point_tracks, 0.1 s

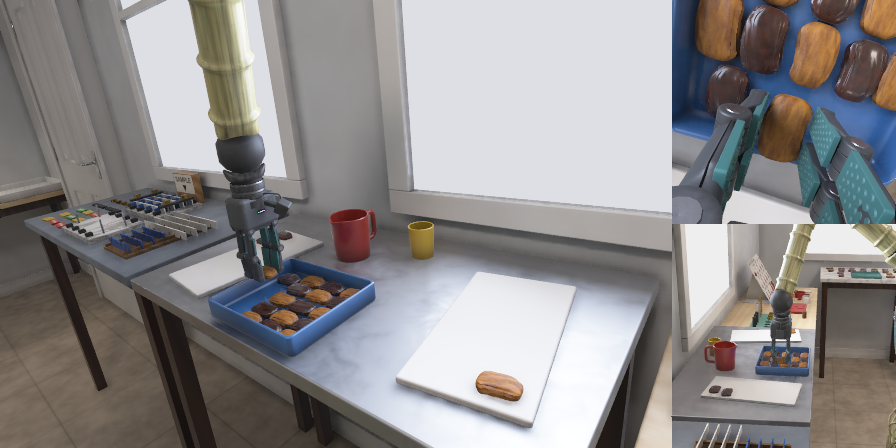R -143 83 832, 12 94 33, -67 32 -67, 35. Base. Camera 391, -12 -94 -32
0: (251.0, 207.2, 0.793)
1: (273.1, 259.7, 0.851)
2: (251.0, 270.6, 0.814)
base: (0.000, 0.000, 0.000)

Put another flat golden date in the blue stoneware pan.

0: (253.1, 217.4, 0.799)
1: (274.7, 269.0, 0.857)
2: (253.4, 279.8, 0.821)
